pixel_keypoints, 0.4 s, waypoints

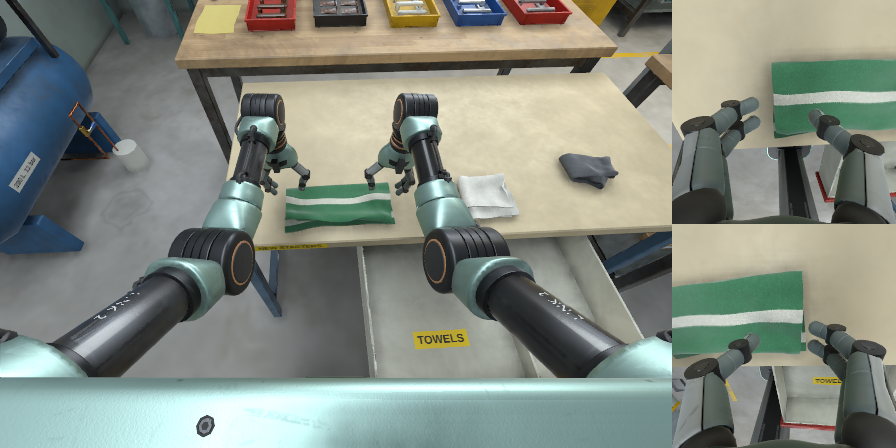R 132 -99 796, -11 53 84, 99 6 9, 53, tips 0 -36 146, 12 35 146, -12 35 147. L -128 -99 794, 6 53 85, 100 -3 -5, 54, tips 0 36 145, 12 -35 146, -12 -35 147. Base. Head 0 58. Camera 1508, 0 -52 -85

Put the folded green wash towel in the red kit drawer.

R563395496535443496565445498t500499500i500500500m500500500 L442394495468442496437444496t500500500i500500500m500500500 B499498500
